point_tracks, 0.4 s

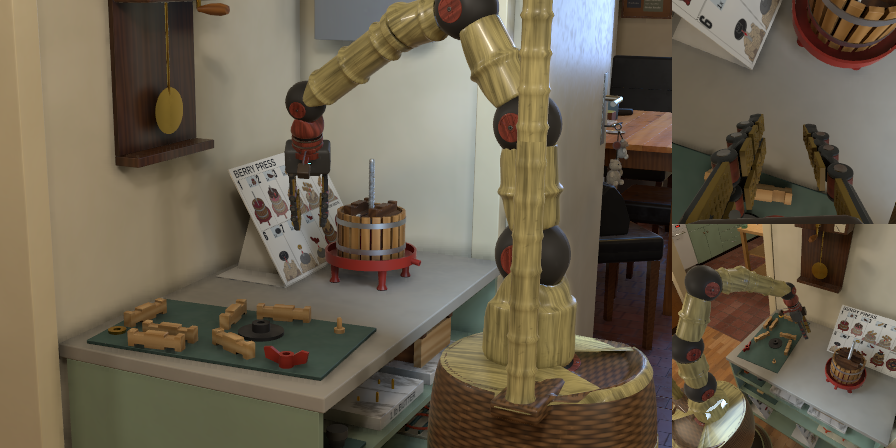R -55 -15 2229, 1 82 57, 100 1 -4, 40. Base. Camera 715, 0 -97 -24
0: (307.4, 168.2, 2.160)
1: (295.0, 215.9, 2.230)
2: (322.9, 216.2, 2.228)
base: (0.000, 0.000, 0.000)

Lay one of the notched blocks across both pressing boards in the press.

0: (292.6, 193.3, 2.060)
1: (273.8, 244.6, 2.117)
2: (302.4, 242.6, 2.133)
